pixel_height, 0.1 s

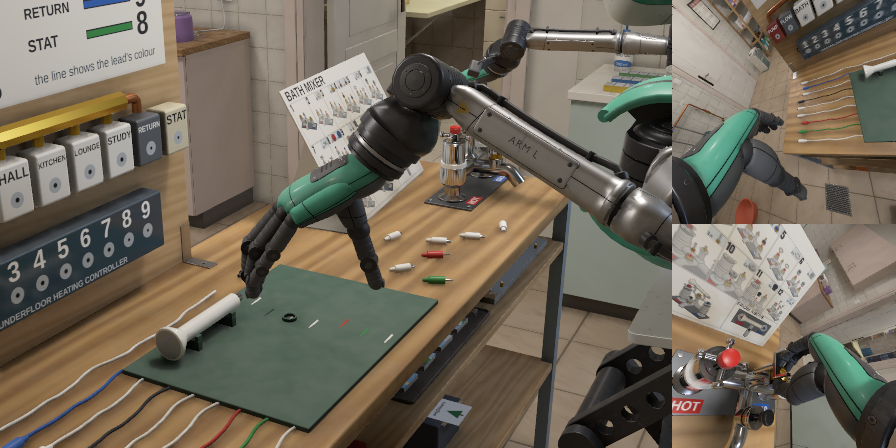R 283 489 1866, 10 97 22, -68 -10 73, 18, tips 15 31 124, 24 63 125, 6 65 125, -9 40 59, -21 39 53. L -22 375 814, -1 100 0, 100 1 -1, 96, tips 15 12 123, 21 -106 124, 4 -106 125, -13 -107 122, -28 -104 102. Base. Camera 648, 0 36 93, 100 0 0

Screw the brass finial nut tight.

R470116162501530500485t502515495i499493498m500490496r499501498l500500499 L315277273 B500500500
